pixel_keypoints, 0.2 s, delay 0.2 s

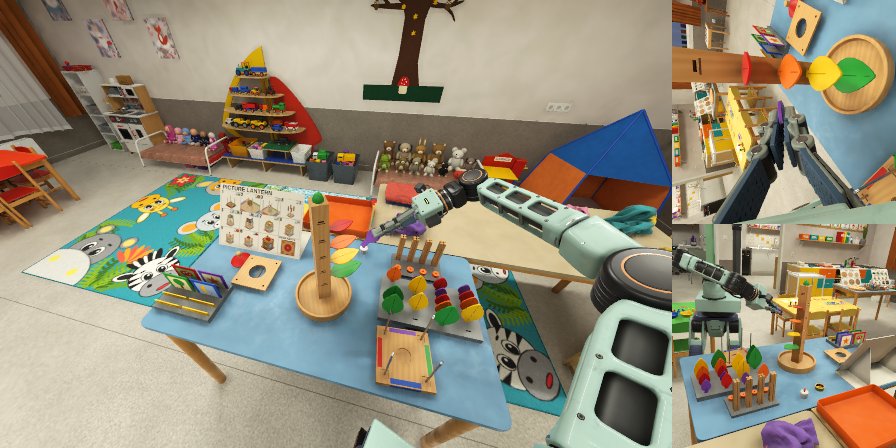R 129 25 666, -85 46 26, 43 32 85, 3. Base. Camera 795, 0 -77 -64

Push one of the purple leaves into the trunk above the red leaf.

R576466470533483465534487453 B500500500
